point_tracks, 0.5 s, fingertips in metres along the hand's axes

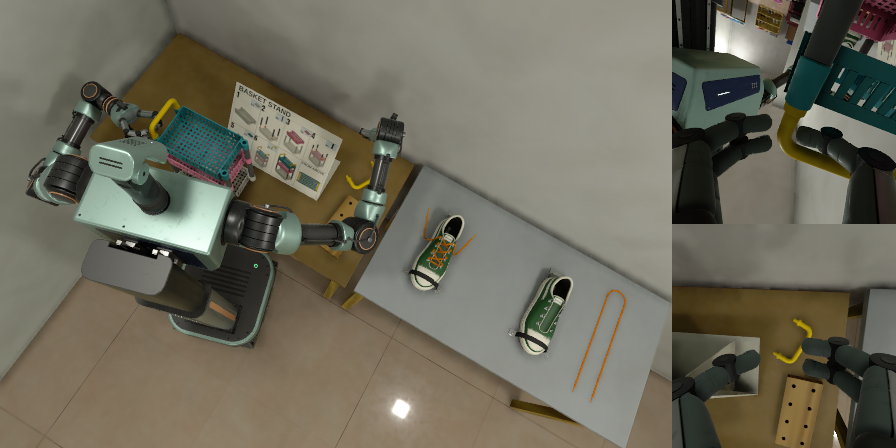R 144 -280 1508, -5 -4 100, 90 43 7, 39, tips 0 -31 131, 12 24 130, -12 25 131. L -557 -279 1335, 83 53 -19, 54 -65 53, 22, tips 0 20 129, 12 -19 130, -12 -19 131. Base. Camera 1607, 9 -28 -96
0: (382.5, 136.2, 1.388)
1: (369.2, 137.8, 1.506)
2: (384.4, 145.2, 1.510)
3 thumb: (0.000, -0.031, 0.131)
4 index: (0.012, 0.024, 0.130)
5 middle: (-0.012, 0.025, 0.131)
10: (123.0, 112.5, 1.358)
11: (157.3, 127.7, 1.346)
12: (146.9, 135.2, 1.324)
13 thumb: (0.000, 0.020, 0.129)
14 index: (0.012, -0.019, 0.130)
15 middle: (-0.012, -0.019, 0.131)
base: (0.000, 0.000, 0.000)

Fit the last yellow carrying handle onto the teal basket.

0: (375.8, 147.7, 1.471)
1: (367.1, 153.9, 1.592)
2: (378.1, 162.3, 1.588)
3 thumb: (0.000, -0.024, 0.129)
4 index: (0.012, 0.023, 0.130)
5 middle: (-0.012, 0.023, 0.131)
10: (111.8, 98.4, 1.322)
11: (149.2, 112.3, 1.316)
12: (133.4, 122.9, 1.283)
13 thumb: (0.000, 0.030, 0.129)
14 index: (0.012, -0.028, 0.130)
15 middle: (-0.012, -0.028, 0.131)
